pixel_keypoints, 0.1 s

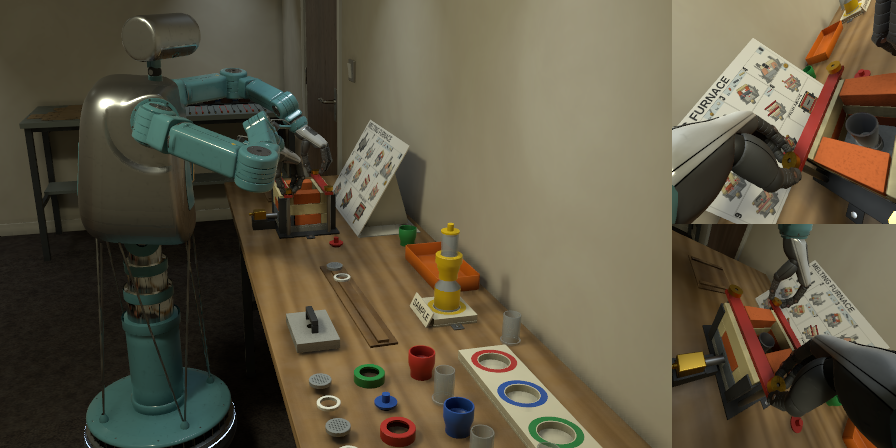R -137 -101 2001, 1 95 32, 72 -23 66, 17, tips 15 29 124, 21 63 125, 4 59 125. L -65 -173 2207, 0 95 32, -95 -9 28, 22, tips 15 -28 124, 21 -67 126, 4 -63 126. Base. Camera 699, -1 -95 -32

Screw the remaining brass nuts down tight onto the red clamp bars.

R450385501449447503454445498t513528489i499482493m500496499 L478361500473417500484418500t500495499i500507499m500501499 B500500500
